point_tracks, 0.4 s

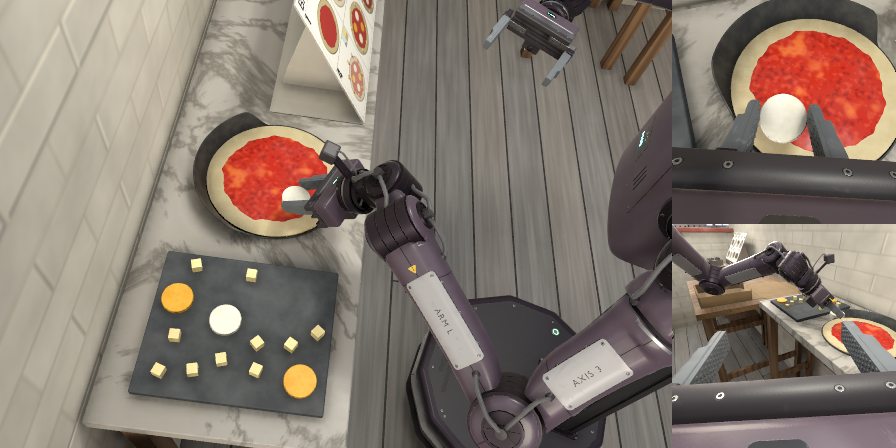R 318 -286 1029, -58 70 -42, -80 -58 15, 110. L -64 -49 1005, -71 1 70, 49 -72 50, 46. Base. Camera 905, 9 -52 -85
0: (547.8, 20.0, 1.079)
1: (550.2, 78.7, 1.019)
2: (486.6, 38.8, 1.039)
10: (348.6, 191.2, 0.920)
11: (307.1, 181.2, 1.021)
12: (287.0, 207.9, 0.988)
base: (0.000, 0.000, 0.000)

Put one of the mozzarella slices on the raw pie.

0: (547.8, 20.0, 1.079)
1: (550.2, 78.7, 1.019)
2: (486.6, 38.7, 1.039)
10: (345.8, 183.8, 0.975)
11: (303.9, 176.9, 1.073)
12: (287.6, 201.8, 1.042)
